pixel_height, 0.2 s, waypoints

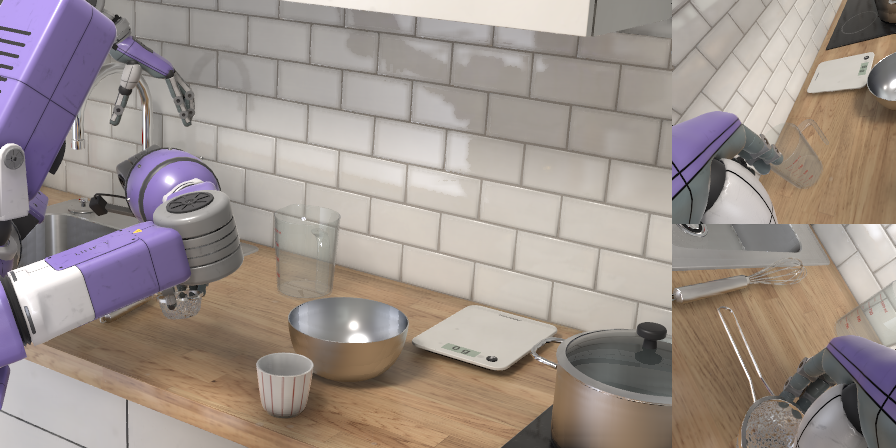R -217 626 1611, 16 97 -18, 18 15 97, 58, tips 15 9 124, 21 82 125, 4 82 125, -12 76 122. L -292 399 1831, 0 100 0, -98 0 -18, 96, tips 15 12 123, 21 -106 124, 4 -106 125, -13 -107 122. Camera 730, 1 30 95, 100 -4 0

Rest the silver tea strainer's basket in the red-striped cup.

R180292108500501500486t501512499i500493499m500496499r500500500
